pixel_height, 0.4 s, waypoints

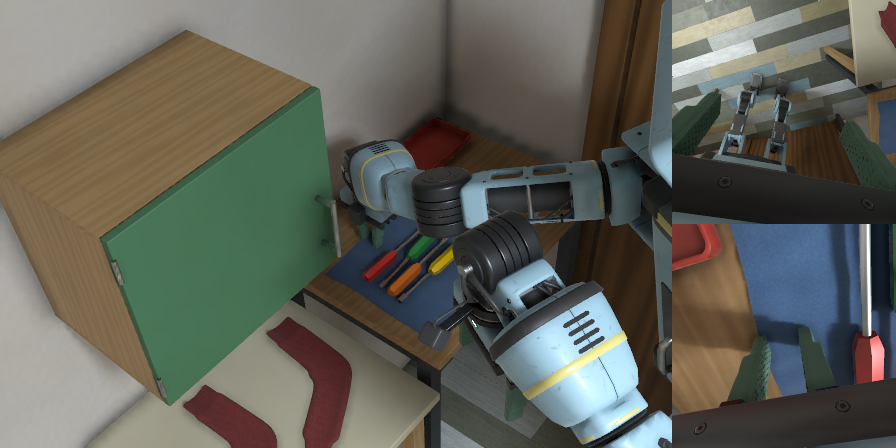R -32 1253 1262, 0 100 1, 73 1 -69, 27. L 115 853 618, 1 100 0, -34 0 94, 110. Base. Camera 1266, -6 69 72, 100 8 0

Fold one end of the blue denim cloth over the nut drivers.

R373240011500500500488 L488370413500500500500 B500500500
